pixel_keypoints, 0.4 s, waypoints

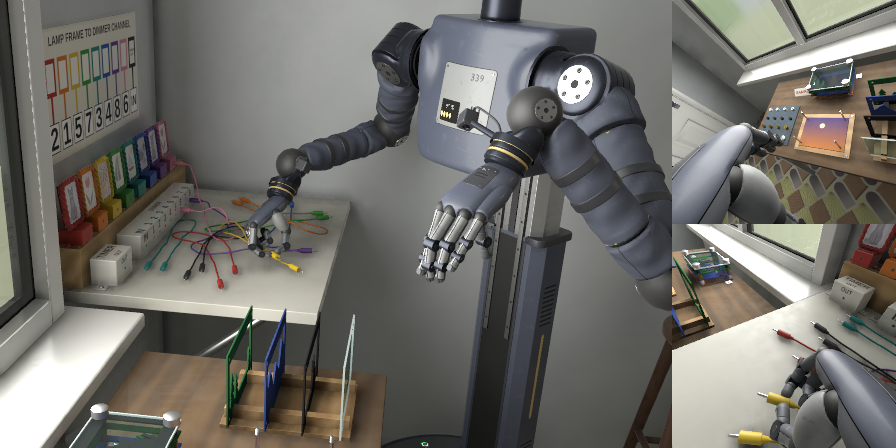R -133 73 1612, 26 96 -8, -88 20 -43, 0, tips 18 35 106, 18 57 108, 7 44 63, -10 41 57, -22 41 52. L 165 48 1030, -5 94 34, 79 -17 59, 96, tips 15 12 123, 21 -106 124, 4 -106 125, -13 -107 122, -28 -104 102. Base. Camera 646, 5 -94 -34

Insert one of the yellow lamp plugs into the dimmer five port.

R419433532422513523416513529t500506497i501494497m500500500r500501499l500500500 L629425500 B500500500
